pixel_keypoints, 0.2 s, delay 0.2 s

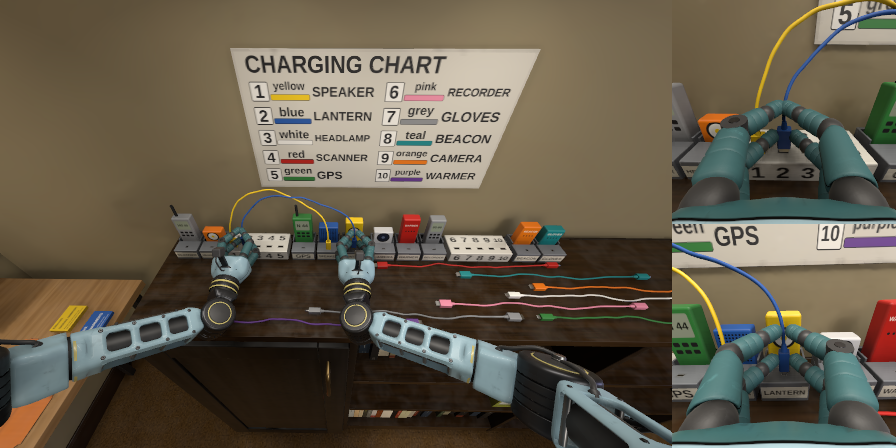R 48 40 689, 1 -71 71, 100 2 0, 2, tips 19 -9 131, 19 9 131, -19 13 130, -19 -13 130. L -243 33 692, 0 -71 70, 100 0 0, 0, tips 19 3 131, 19 -6 132, -19 -13 130, -19 13 130. Base. Head 0 43. Camera 577, 0 -73 -68

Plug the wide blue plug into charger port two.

R520582504514523504520523504t500506501i500493500m500503501r500498501 L392576500411518500400518500t500472480i500541466m500538472r500461473 B500500500 E500500
